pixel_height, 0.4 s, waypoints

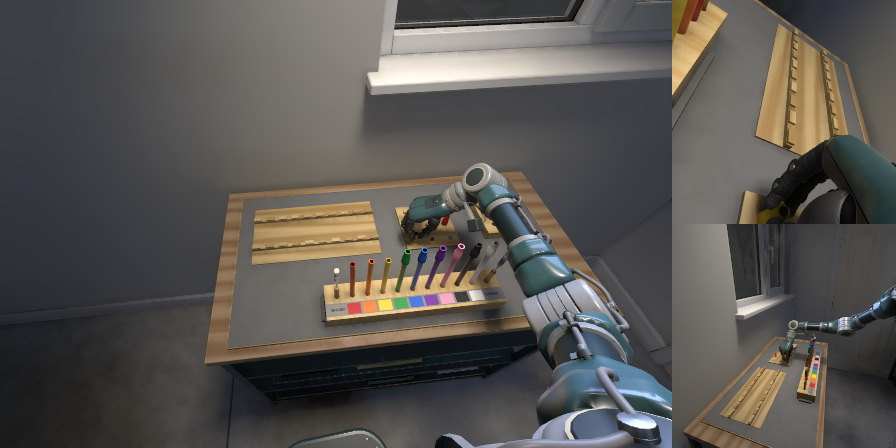R 218 663 478, 0 100 0, -98 0 18, 4, tips 15 38 124, 24 56 125, 6 58 125, -10 40 60, -21 40 55. Base. Head -10 52. Camera 716, 0 79 61, 100 0 0

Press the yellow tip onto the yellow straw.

R417229076500501500496t501508497i499495498m500495498r500501497l500501497 B500500500
